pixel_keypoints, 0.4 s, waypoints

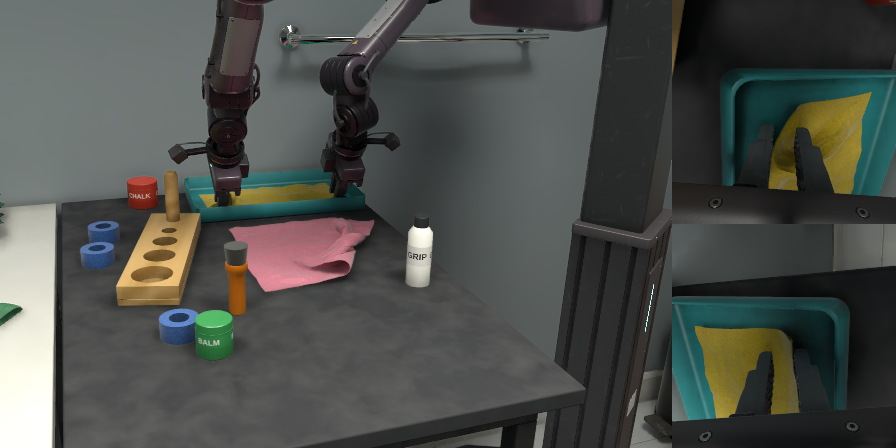R 2 -64 1495, -17 65 74, 25 76 -60, 17. L -225 -44 1426, -17 65 74, -25 -76 60, 17. Base. Camera 487, 2 -94 -35

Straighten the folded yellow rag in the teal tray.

R513366480499423480505443479 L391373475386432476389453475 B500500500
